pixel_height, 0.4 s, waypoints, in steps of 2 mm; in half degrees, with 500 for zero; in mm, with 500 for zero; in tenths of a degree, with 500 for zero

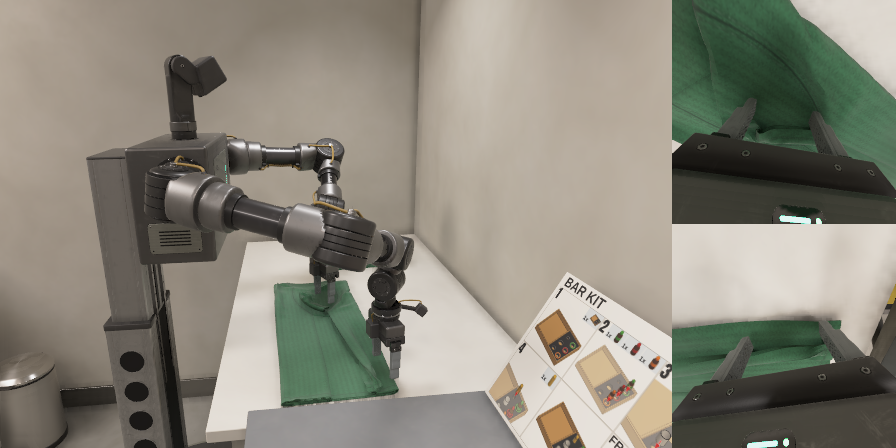R 109 633 1003, 0 100 0, 31 0 -95, 93. L -47 634 1396, -1 100 0, 52 1 -86, 75. Base. Camera 1470, 0 27 96, 100 2 0

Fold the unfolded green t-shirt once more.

R384365412500507500509 L324298411500506499505 B500500500
